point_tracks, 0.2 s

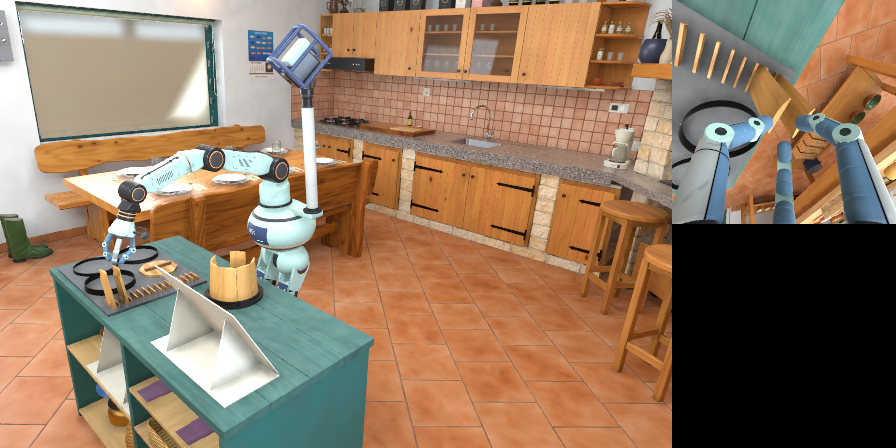R -792 127 1682, -27 96 6, -63 -13 -76, 31, tips 0 -23 147, 20 12 146, -20 12 146. Base. Camera 897, 3 -94 -34
0: (122.6, 226.4, 1.674)
1: (121.4, 259.0, 1.701)
2: (107.5, 258.0, 1.662)
3: (0.000, -0.023, 0.147)
4: (0.020, 0.012, 0.146)
5: (-0.020, 0.012, 0.146)
base: (0.000, 0.000, 0.000)

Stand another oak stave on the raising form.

0: (122.6, 226.5, 1.673)
1: (121.3, 259.1, 1.700)
2: (107.3, 258.1, 1.662)
4: (0.020, 0.012, 0.147)
